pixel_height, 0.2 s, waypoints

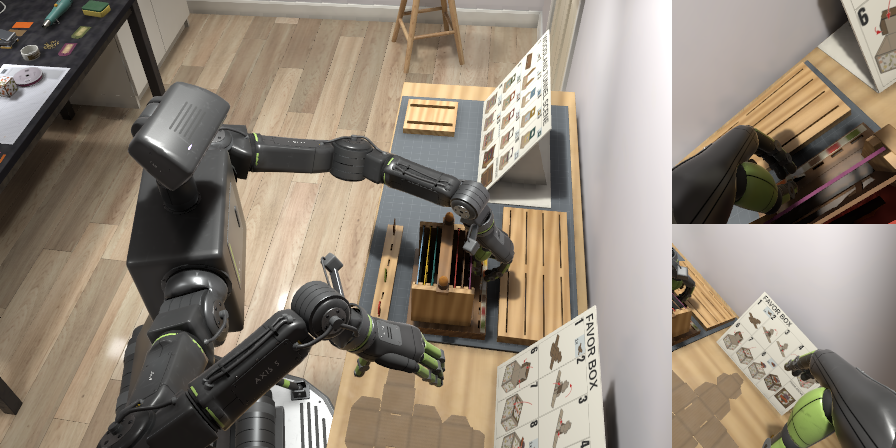R 29 949 553, 0 100 0, 100 0 7, 96, tips 15 -12 123, 21 106 124, 4 106 125, -13 107 122, -28 104 102. L 250 1247 963, -27 96 5, -95 -27 18, 7, tips 15 -35 125, 24 -57 125, 7 -58 126, -10 -41 64, -21 -39 59. Base. Camera 1332, -5 74 67, 100 7 0

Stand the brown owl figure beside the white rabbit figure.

R396366383500500500500t500500500 L485256139500500500499t500499500i500499500m500500500r500500501l500500501 B500500500
